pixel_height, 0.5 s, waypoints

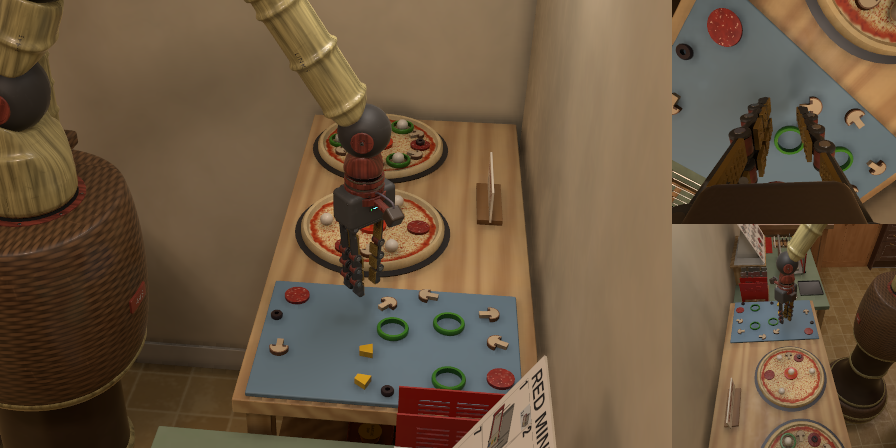R 44 955 1265, 1 100 1, 81 -1 58, 30. Base. Camera 1042, 0 56 83, 100 0 0

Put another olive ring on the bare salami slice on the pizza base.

R384353072499482500500
